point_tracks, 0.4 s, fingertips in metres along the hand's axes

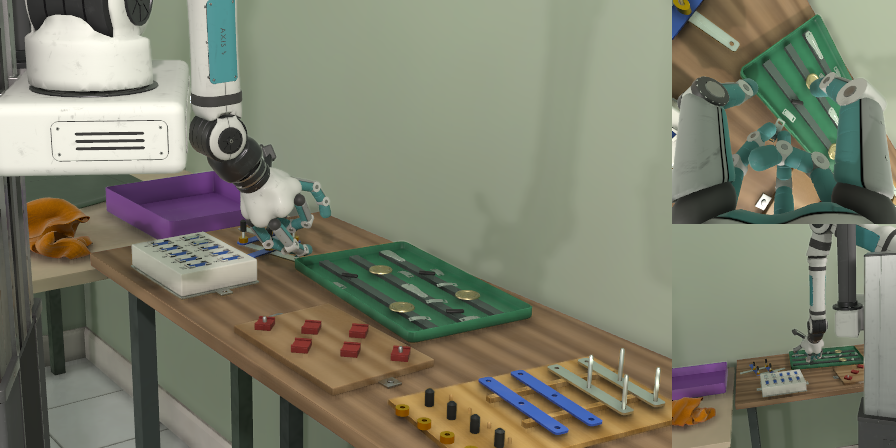R -50 25 1823, 50 63 60, 51 34 -79, 49, tips 0 -60 147, 56 -18 146, -12 -17 93, -10 14 147, -18 -6 147. Camera 634, 1 -96 -29
0: (264.2, 190.9, 1.751)
1: (293.7, 231.2, 1.850)
2: (314.6, 245.9, 1.795)
3 thumb: (0.000, -0.060, 0.147)
4 index: (0.056, -0.018, 0.146)
5 middle: (-0.012, -0.017, 0.093)
6 ring: (-0.010, 0.014, 0.147)
7 little: (-0.018, -0.006, 0.147)

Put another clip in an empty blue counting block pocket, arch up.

0: (204.0, 176.6, 1.807)
1: (236.3, 219.9, 1.901)
2: (249.4, 235.9, 1.844)
4 index: (0.057, -0.019, 0.147)
5 middle: (-0.012, -0.017, 0.094)
6 ring: (-0.010, 0.013, 0.146)
7 little: (-0.016, -0.004, 0.147)
